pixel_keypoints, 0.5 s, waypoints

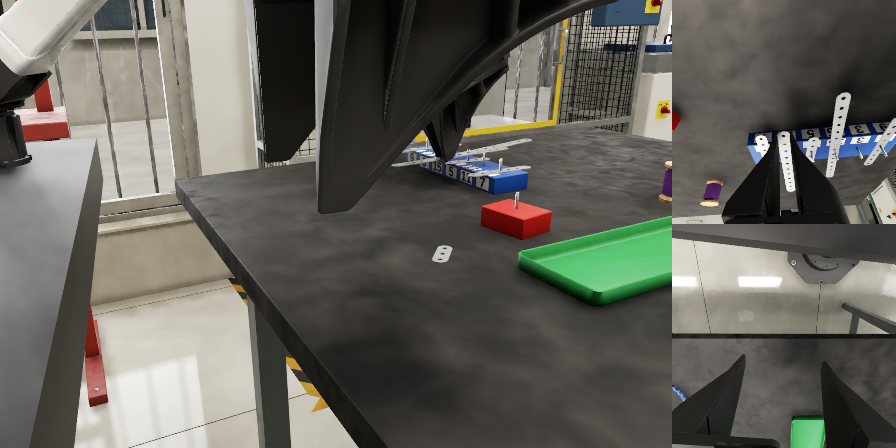R -14 -28 227, 2 94 35, -35 -33 88, 75. L 124 -85 644, 38 80 47, -43 -30 85, 12. Camera 186, -2 -94 -34

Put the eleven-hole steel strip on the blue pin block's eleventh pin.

R452060501 L571242501597385498611392505
